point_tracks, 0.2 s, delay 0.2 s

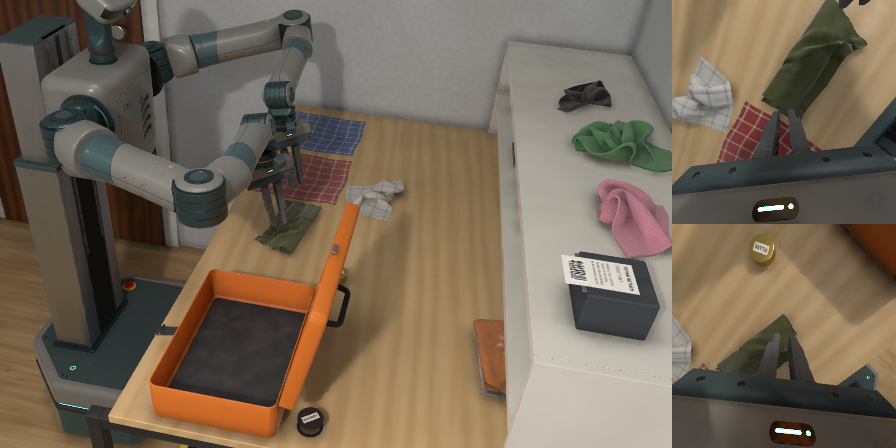R -150 -11 1716, 15 85 51, -89 34 -31, 16. L -114 -122 1878, 15 85 51, -89 34 -31, 16. Base. Camera 1068, 6 -82 -57
0: (268.2, 178.0, 1.655)
1: (283.7, 216.4, 1.721)
2: (271.0, 221.1, 1.710)
10: (287.3, 141.7, 1.817)
11: (289.2, 182.1, 1.873)
12: (300.8, 178.0, 1.884)
base: (0.000, 0.000, 0.000)

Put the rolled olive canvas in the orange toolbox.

0: (277.5, 179.9, 1.650)
1: (288.7, 220.0, 1.715)
2: (274.8, 221.7, 1.711)
10: (296.5, 142.6, 1.817)
11: (293.4, 181.8, 1.878)
12: (306.0, 180.4, 1.882)
